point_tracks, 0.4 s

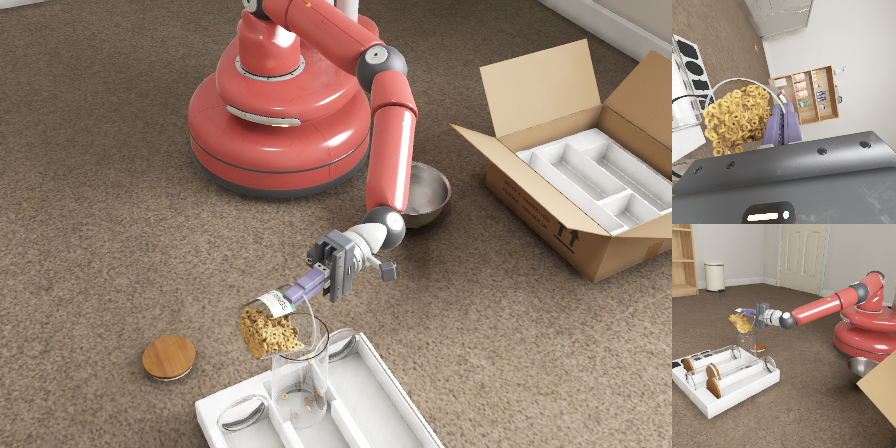R -68 114 1072, -67 48 -57, 4 -74 -67, 3. Camera 1138, 3 -74 -67
0: (342.6, 257.8, 1.141)
1: (291.2, 302.0, 1.080)
2: (291.2, 292.0, 1.065)

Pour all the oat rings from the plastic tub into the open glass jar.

0: (347.3, 262.1, 1.155)
1: (296.7, 300.6, 1.085)
2: (298.0, 291.3, 1.073)
